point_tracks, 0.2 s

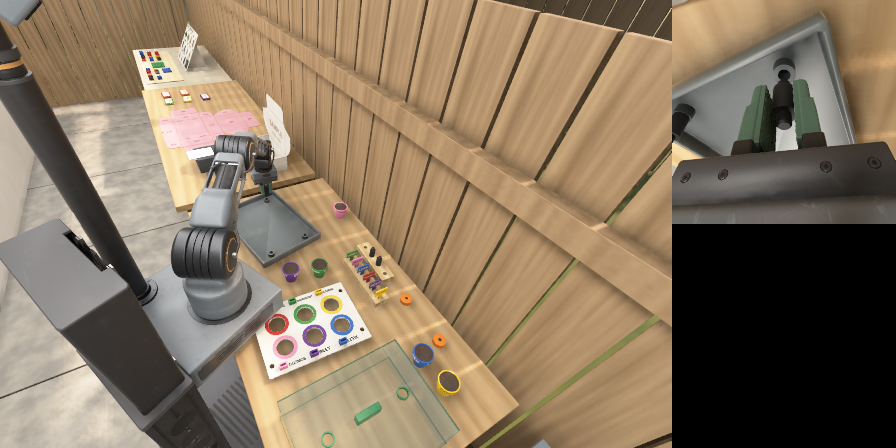R -293 -144 1348, -6 74 67, 90 -26 36, 19. Base. Camera 1691, 6 -74 -67
0: (262.0, 163.7, 1.267)
1: (260.1, 189.5, 1.341)
2: (269.3, 187.4, 1.355)
base: (0.000, 0.000, 0.000)

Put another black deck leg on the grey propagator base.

0: (262.1, 164.7, 1.270)
1: (260.8, 190.2, 1.345)
2: (268.7, 188.4, 1.357)
